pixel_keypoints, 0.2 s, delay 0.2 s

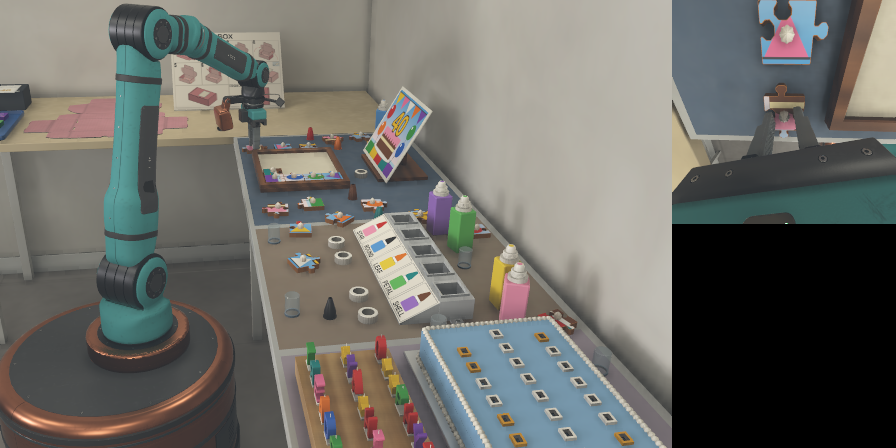R -260 -256 2204, -3 91 42, 43 39 -82, 27. Base. Camera 710, 2 -91 -41

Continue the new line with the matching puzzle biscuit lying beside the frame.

R417324500417377497420381503 B500500500
